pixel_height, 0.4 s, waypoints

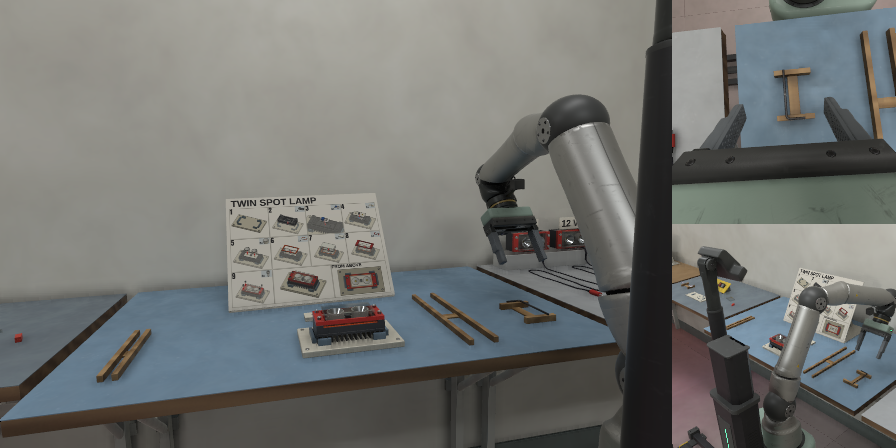R 420 198 861, 10 82 -56, -98 0 -18, 90. Base. Camera 318, 0 13 99, 100 3 0

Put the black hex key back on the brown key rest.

R520254124500500500500
